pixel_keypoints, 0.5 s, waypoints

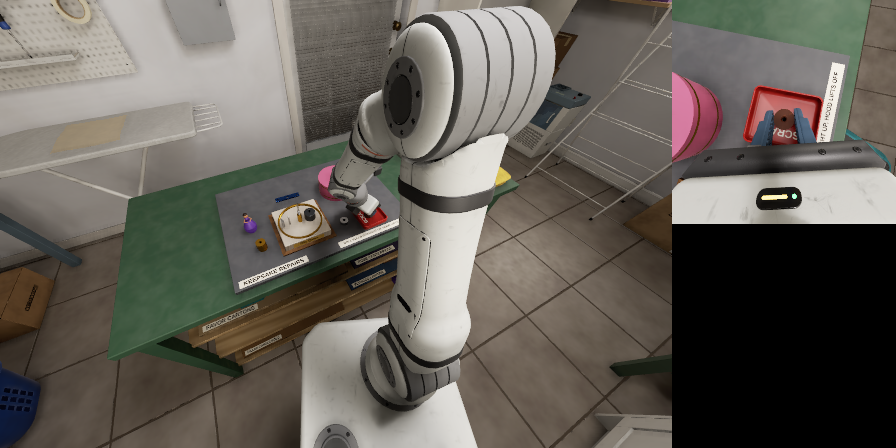R 109 -51 747, 40 23 89, 69 56 -45, 28. Camera 603, 0 -62 -78

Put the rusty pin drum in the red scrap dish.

R520458500525469504539482496
